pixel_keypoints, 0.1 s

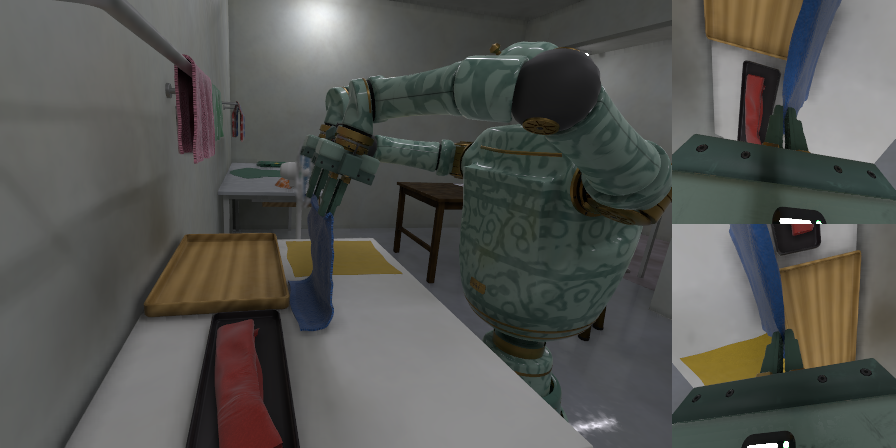R -52 -70 814, -34 93 13, -91 -29 -30, 5. L -17 -26 666, -36 91 22, 91 28 31, 5. Base. Camera 386, 6 -96 -26

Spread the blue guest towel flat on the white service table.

R502387508494465511481460509 L523398510510491514495485511 B500500500
